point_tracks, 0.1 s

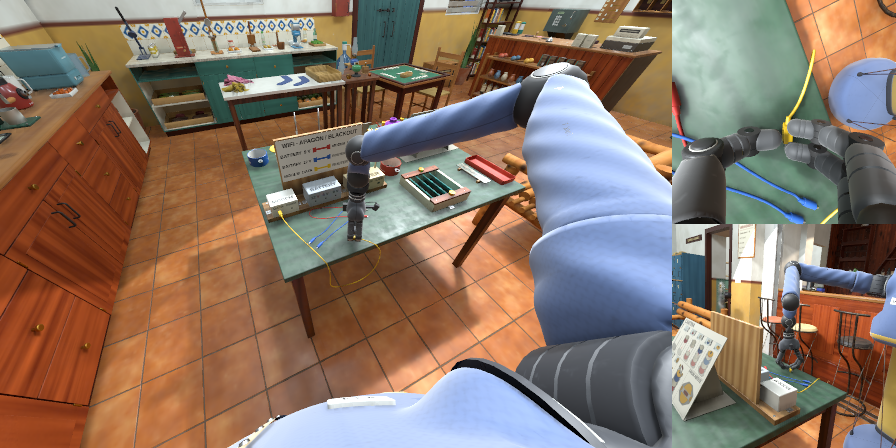R 74 46 919, 0 78 63, -8 63 -77, 5, tips 0 -14 158, 15 13 160, -15 13 160. Base. Camera 711, 0 -69 -72
0: (354.8, 210.4, 0.844)
1: (353.1, 232.1, 0.929)
2: (353.0, 236.2, 0.910)
3: (0.000, -0.014, 0.158)
4: (0.015, 0.013, 0.160)
5: (-0.015, 0.013, 0.160)
base: (0.000, 0.000, 0.000)

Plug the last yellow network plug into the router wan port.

0: (354.6, 210.8, 0.846)
1: (352.9, 232.5, 0.931)
2: (352.8, 236.6, 0.911)
3: (0.000, -0.015, 0.158)
4: (0.015, 0.014, 0.159)
